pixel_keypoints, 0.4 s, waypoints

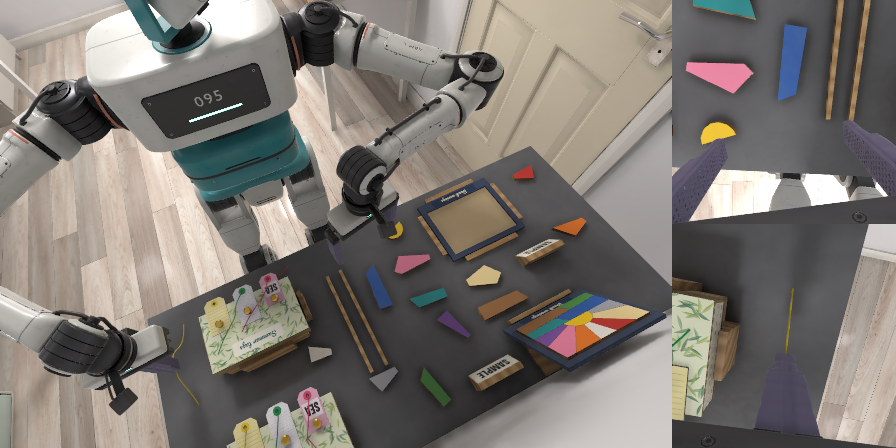R -339 292 698, 9 47 88, -88 45 -14, 0. L 62 37 758, 9 47 88, -80 55 -22, 128. Base. Camera 1598, -9 -47 -88

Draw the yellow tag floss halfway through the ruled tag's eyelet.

R288661484332671488319682486 L525484500 B500500500
